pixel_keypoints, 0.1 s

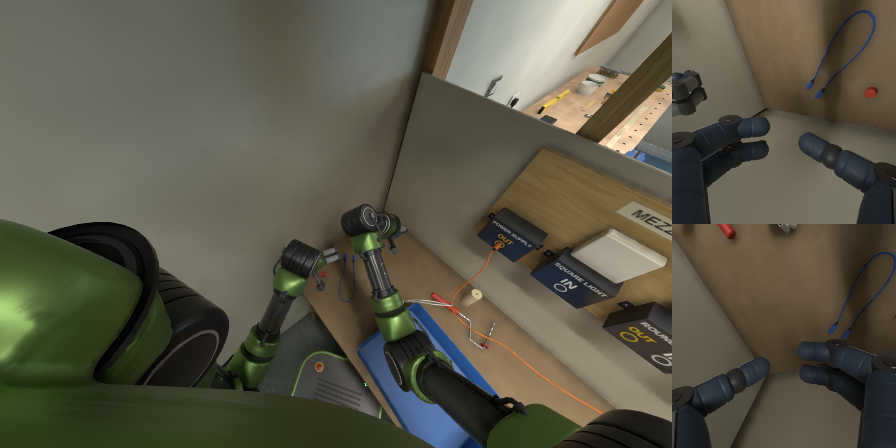R 176 59 774, 22 42 88, -93 37 6, 23, tips 0 -20 129, 12 20 130, -12 20 131. L -15 117 752, 54 1 84, -74 48 47, 24, tips 0 21 130, 12 -20 130, -12 -20 131. Base. Camera 943, 0 -58 -81

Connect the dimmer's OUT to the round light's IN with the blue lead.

R549503500556520500543529501t500500500i500500500m500500500 L472558500489555503500545497t500500500i500500500m500500500 B503498541
